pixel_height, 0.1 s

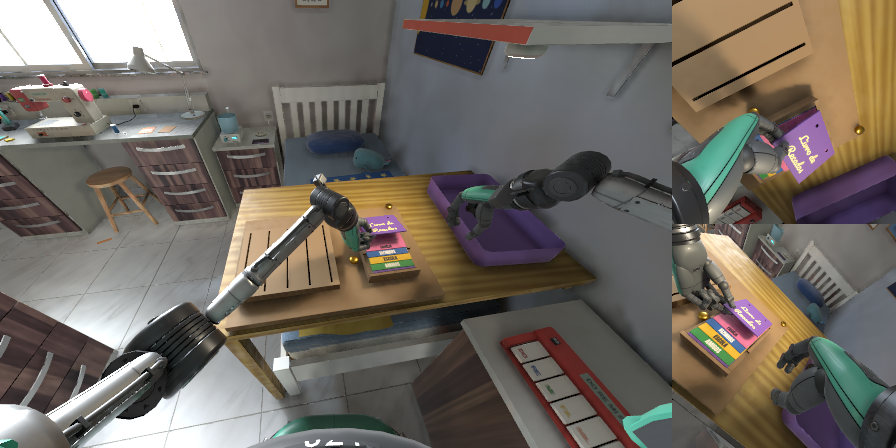R 296 365 374, 0 100 0, -33 0 94, 32, tips 15 24 124, 24 70 126, 6 71 125, -10 40 66, -21 39 59. L 105 438 445, 84 35 42, 38 -93 3, 0, tips 20 -60 116, 19 -72 127, 5 -66 124, -10 -40 66, -22 -39 59. Base. Head -2 41. Camera 556, 0 69 73, 100 0 0

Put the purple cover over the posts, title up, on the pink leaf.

R461227190t500500500i500500500r500500500l500500500 L373229114501500499500t502475479i501516496m500510496r500500500l500500501 B500500500
